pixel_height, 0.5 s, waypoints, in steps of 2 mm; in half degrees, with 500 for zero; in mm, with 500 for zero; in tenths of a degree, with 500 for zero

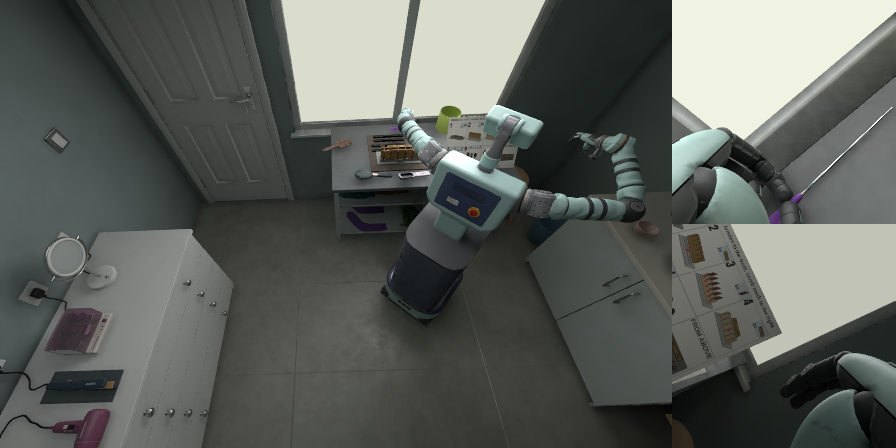R 1111 931 1056, 16 92 36, -30 -30 90, 72, tips 13 -3 105, 17 81 105, 4 82 105. L 436 1238 1657, 14 99 5, 4 4 -100, 0, tips 15 -31 90, 16 -46 92, 5 -38 53. Base. Camera 1996, -3 82 57, 100 4 0

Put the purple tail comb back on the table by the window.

R576146532500500500501t500500500i500500500m500500500 L404126378500500500520t499516501i498484500m500500504
